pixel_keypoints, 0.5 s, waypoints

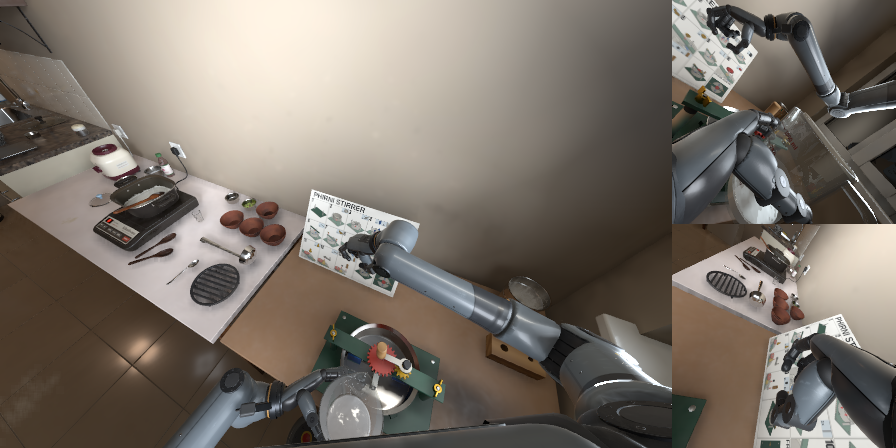R 62 123 709, -1 70 72, -70 -52 50, 15, tips 17 25 107, 26 69 109, 6 44 75, -13 40 67. L 20 386 460, 84 42 -35, -54 59 -60, 96, tips 17 15 121, 30 -113 119, 6 -110 124, -18 -105 122. Base. Head -4 46. Camera 803, 0 -70 -72

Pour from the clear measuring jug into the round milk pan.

R522519500524562497514550503t500500500i500500500m500500500r500500500 L463722500494825503521738496t500480504i501515505m499515502r498508502 B500500500
